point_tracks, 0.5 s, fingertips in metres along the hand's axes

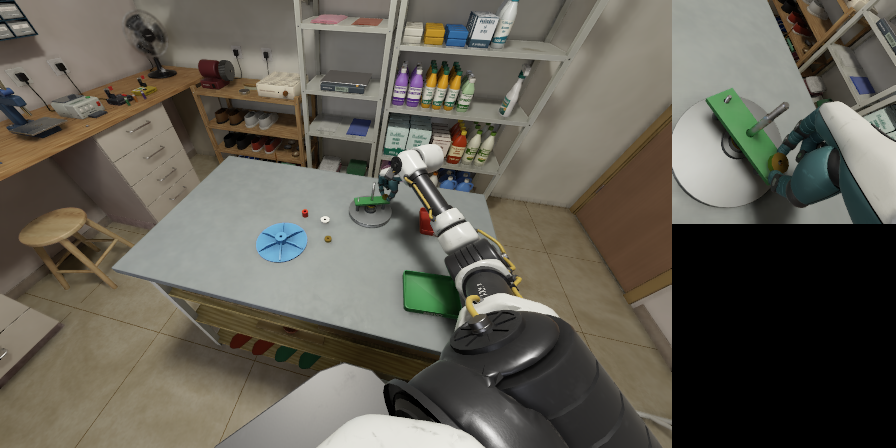R 175 -100 842, -1 69 72, -49 -63 60, 8, tips 14 31 124, 16 63 125, 6 44 73, -10 40 65, -22 39 59. Base. Head -33 45. Camera 1460, 1 -69 -73
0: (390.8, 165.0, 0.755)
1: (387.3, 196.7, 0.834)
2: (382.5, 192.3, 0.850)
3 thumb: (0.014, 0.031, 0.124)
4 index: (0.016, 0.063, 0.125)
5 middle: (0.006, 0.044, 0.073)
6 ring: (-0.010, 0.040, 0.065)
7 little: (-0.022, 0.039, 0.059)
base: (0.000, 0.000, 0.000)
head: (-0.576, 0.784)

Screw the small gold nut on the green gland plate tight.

0: (391.0, 164.9, 0.755)
1: (384.1, 196.2, 0.835)
2: (385.6, 192.9, 0.848)
3 thumb: (0.017, 0.042, 0.121)
4 index: (0.017, 0.052, 0.122)
5 middle: (0.006, 0.044, 0.067)
6 ring: (-0.010, 0.040, 0.059)
7 little: (-0.020, 0.040, 0.055)
base: (0.000, 0.000, -0.001)
